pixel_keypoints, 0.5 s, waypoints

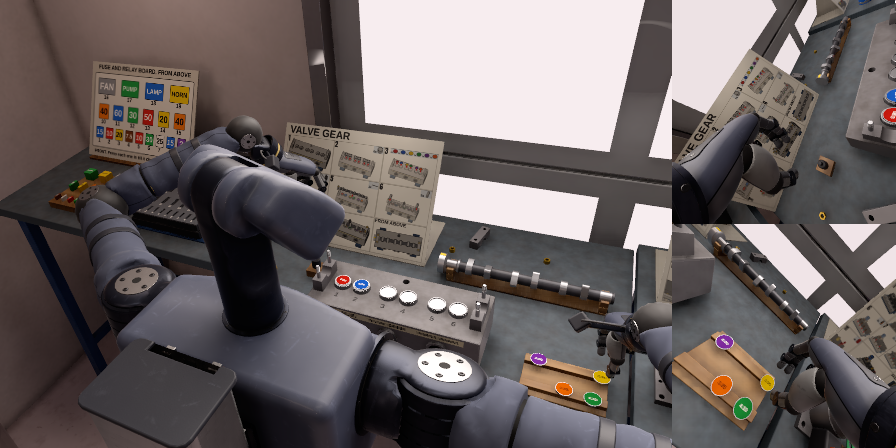R 487 243 979, 8 81 58, 25 -58 78, 33, tips 15 23 125, 24 71 126, 7 71 125, -10 40 66, -21 39 60. L -69 -47 1236, 8 81 58, -90 31 -31, 40, tips 14 -19 124, 24 -75 125, 6 -74 125, -10 -40 66, -21 -39 60. Base. Camera 874, -8 -81 -58

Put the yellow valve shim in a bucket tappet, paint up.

R778651526766735526763705521t500500500i500500500r500500500l501500500 L463397500454474499482461501t500500500i500500500m500500500r500500500l500500500
